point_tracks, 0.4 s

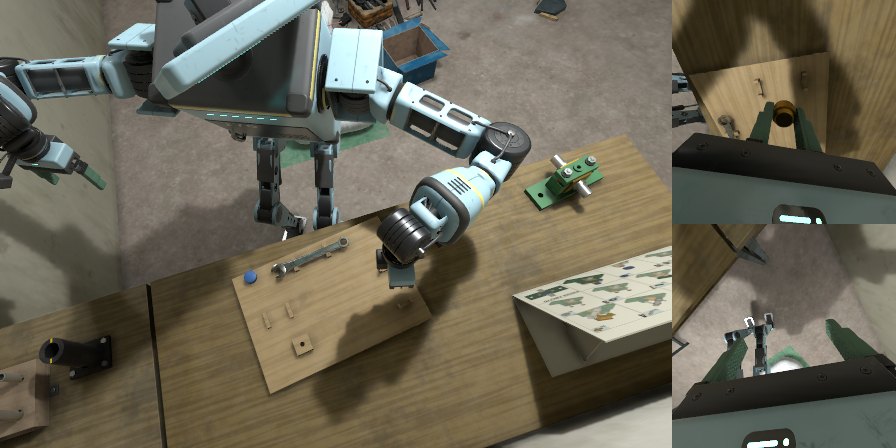R -589 -97 895, 8 42 90, -98 -11 14, 110. L 131 108 859, 8 43 90, 3 90 -43, 29. Base. Camera 973, -8 -41 -91
0: (34.6, 149.1, 0.787)
1: (101.0, 183.1, 0.886)
2: (49.9, 177.4, 0.904)
10: (399.1, 252.7, 0.751)
11: (396.4, 283.2, 0.848)
12: (394.2, 261.8, 0.869)
base: (0.000, 0.000, 0.000)

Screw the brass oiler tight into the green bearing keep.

0: (34.6, 149.0, 0.787)
1: (101.0, 183.0, 0.886)
2: (49.8, 177.3, 0.904)
10: (451.5, 219.9, 0.765)
11: (446.7, 250.7, 0.865)
12: (436.7, 235.6, 0.882)
